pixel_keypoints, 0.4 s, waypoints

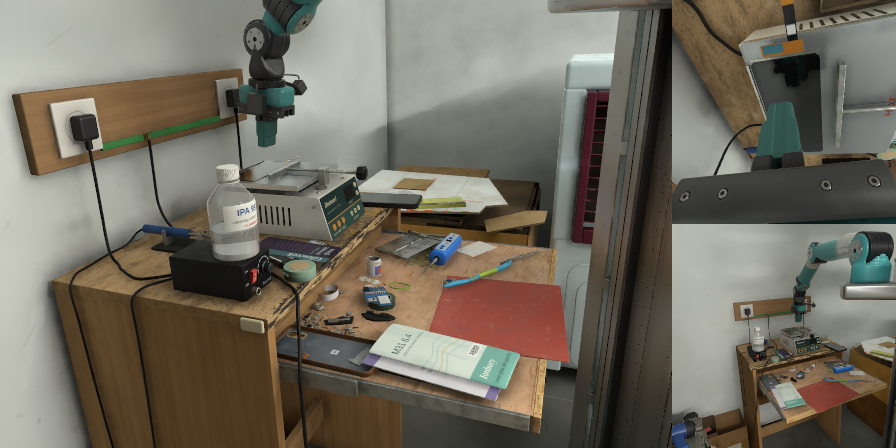R -137 -167 1051, -5 93 36, 92 18 -35, 0. Camera 420, -5 -94 -32

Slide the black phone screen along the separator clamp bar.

R431287500426379500435381501
